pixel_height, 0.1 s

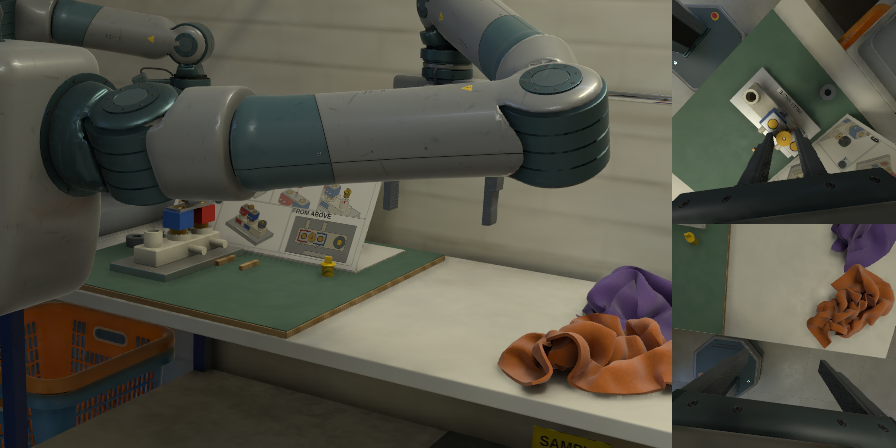R 143 275 1298, 0 100 0, 86 0 -51, 128. L -242 365 1761, 0 100 0, -42 0 91, 37. Base. Camera 495, 1 23 97, 100 -4 0

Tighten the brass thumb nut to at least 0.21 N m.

R438206220500500500500 L189193129500430500500 B500500500
